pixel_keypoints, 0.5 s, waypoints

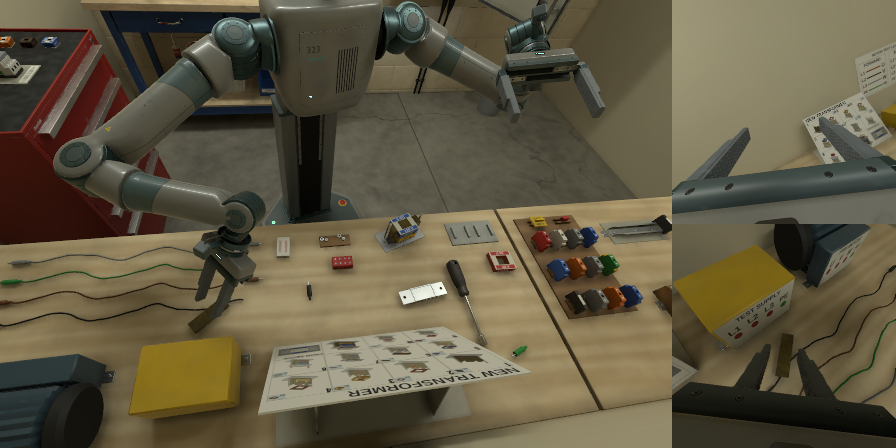R -294 185 717, -43 81 40, -74 -57 35, 50. L 414 -212 585, -9 85 -52, -98 1 19, 128. Base. Camera 775, 6 -57 -82

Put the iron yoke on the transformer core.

R387578545381647544364617543 L701275500674336500761327500 B500500500
